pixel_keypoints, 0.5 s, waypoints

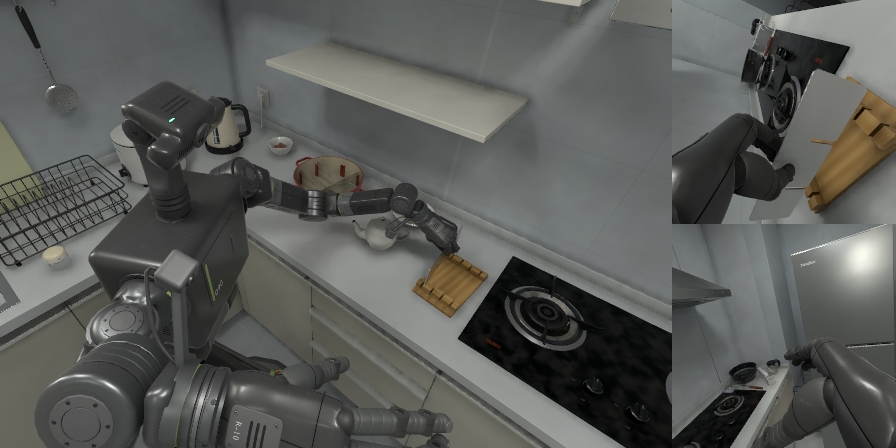R 41 154 331, 74 12 66, 65 16 -75, 96, tips 15 -12 123, 21 106 124, 4 106 125, -13 107 122, -28 104 102. L 333 78 1118, 41 49 77, -67 -41 62, 0, tips 17 -44 122, 21 -57 125, 5 -56 124, -9 -38 58, -21 -38 54. Base. Camera 907, 3 -75 -66

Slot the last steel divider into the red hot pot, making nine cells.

R431802500503710500598808499 L576470473583499476589504475t501485493i499507497m500506497r500500500l500501501 B500500500
